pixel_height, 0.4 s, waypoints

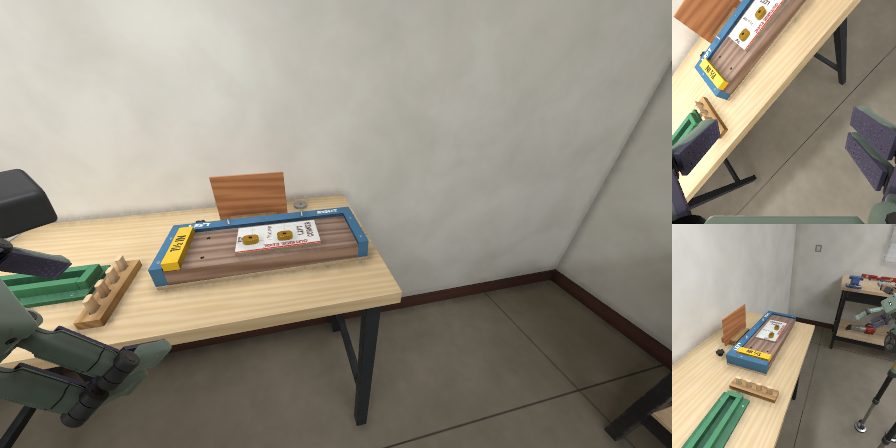R -211 193 163, 1 76 65, 78 40 -48, 120. Base. Camera 492, 0 52 86, 100 0 0

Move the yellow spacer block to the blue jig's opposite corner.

R127270279494485490456 B500500500
